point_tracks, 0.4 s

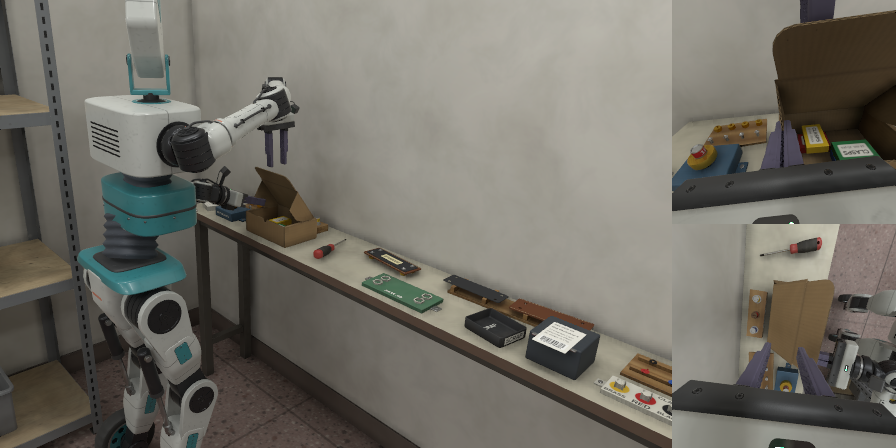R -207 -217 1924, -2 93 36, -71 24 -66, 48. L -272 -81 1991, 64 9 76, 73 23 -64, 2. Base. Camera 1518, 4 -94 -34
0: (275.2, 126.9, 1.880)
1: (283.5, 159.4, 1.946)
2: (268.2, 162.7, 1.901)
10: (233.9, 196.4, 1.899)
11: (261.7, 201.4, 1.984)
12: (257.8, 200.1, 1.998)
base: (0.000, 0.000, 0.000)

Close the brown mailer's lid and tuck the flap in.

0: (271.9, 130.5, 1.872)
1: (280.4, 163.0, 1.939)
2: (264.9, 166.4, 1.894)
10: (234.0, 196.5, 1.900)
11: (261.6, 201.5, 1.985)
12: (258.0, 200.4, 1.998)
